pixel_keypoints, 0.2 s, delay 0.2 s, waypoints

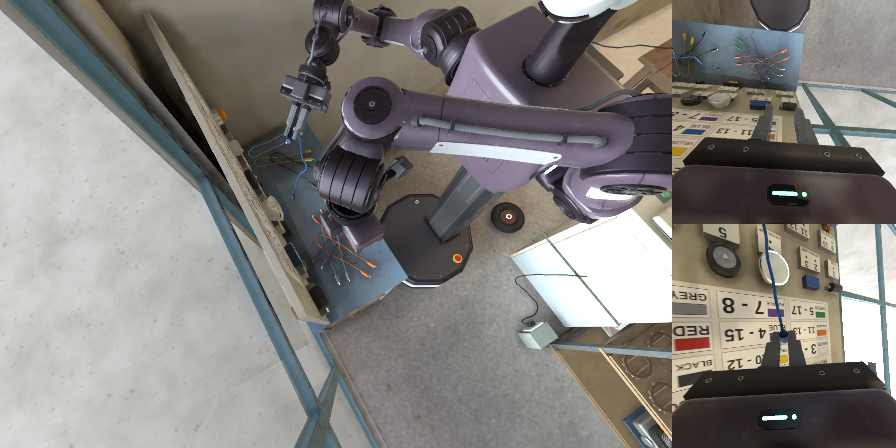R -106 -221 774, -36 91 18, 90 39 -17, 11. L 28 13 571, 5 32 95, 50 82 -30, 30. Base. Camera 1125, -4 -32 -95

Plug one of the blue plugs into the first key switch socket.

R474273446449346436456350438 L515473500521526500507493500 B500500500
